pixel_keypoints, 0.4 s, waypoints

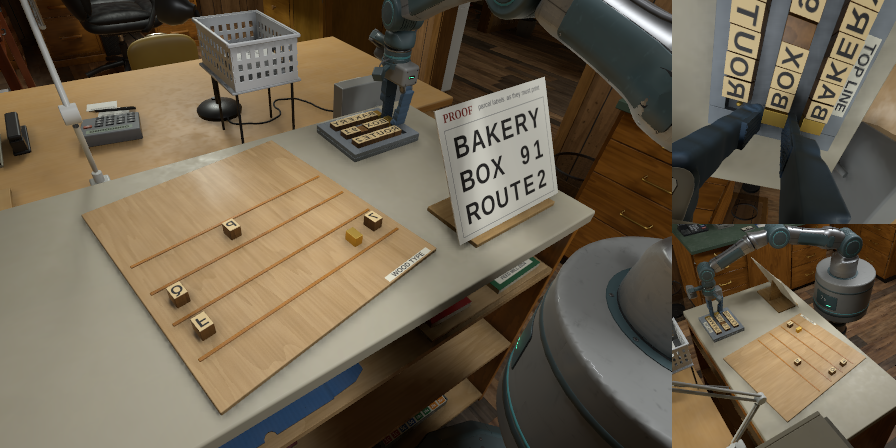R 136 -281 1058, -5 74 67, -55 -58 60, 27. Base. Camera 514, 3 -75 -66

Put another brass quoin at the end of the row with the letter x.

R557269499558345495543331504 B500500500
